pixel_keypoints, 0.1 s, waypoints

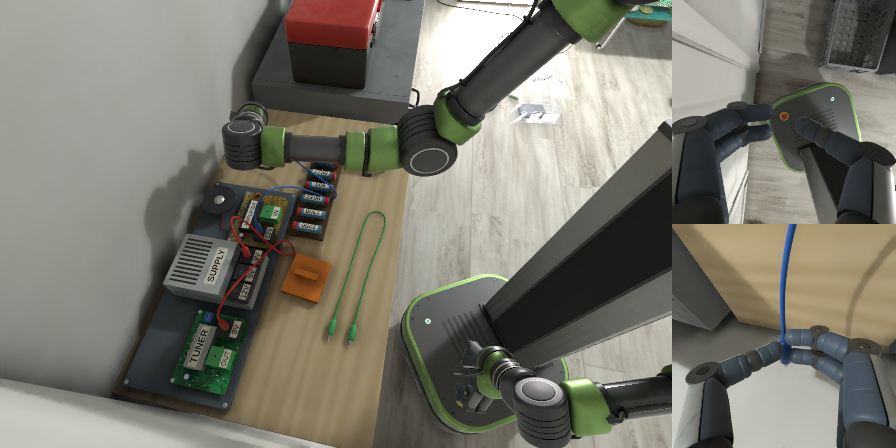R -218 -223 913, -28 -3 96, -28 96 -6, 2, tips 0 -8 127, 12 10 130, -12 12 132. L 267 328 778, -23 47 85, 13 -85 51, 21, tips 0 19 130, 12 -19 130, -12 -19 130. Base. Camera 1585, -3 -51 -86

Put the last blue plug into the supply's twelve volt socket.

R427371469417363461416373466t500518485i500483489m500481487 L658719500623712502624747498t500501500i500500500m500500500 B500500500
